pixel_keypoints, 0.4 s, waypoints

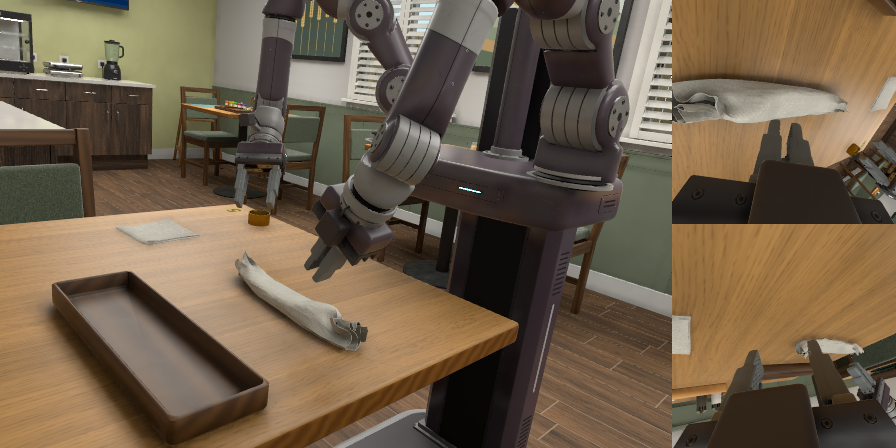R -160 -47 1032, -8 90 -43, 99 4 -11, 52. L -22 60 729, -45 64 63, -55 -75 37, 11. Base. Camera 332, 10 -96 -26

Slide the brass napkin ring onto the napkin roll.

R447394581407453595443462568 L473452607447515618435558566 B500500500
